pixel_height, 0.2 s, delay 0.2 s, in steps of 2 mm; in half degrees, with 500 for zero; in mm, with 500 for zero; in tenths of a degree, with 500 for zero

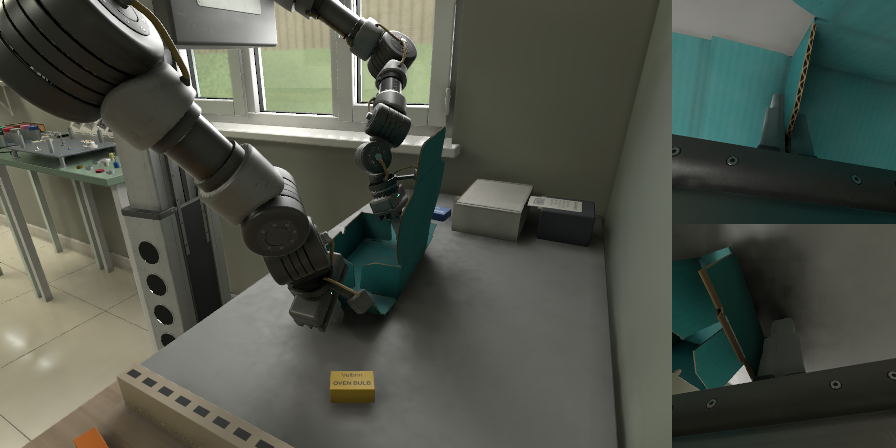R -13 406 565, 23 84 49, -35 54 -77, 0. L 151 406 858, 36 92 -16, -41 0 -91, 2. Base. Camera 1224, -1 39 92, 100 3 0

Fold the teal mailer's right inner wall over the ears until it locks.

R337304416490500500500 L404242404499501499498 B500500500
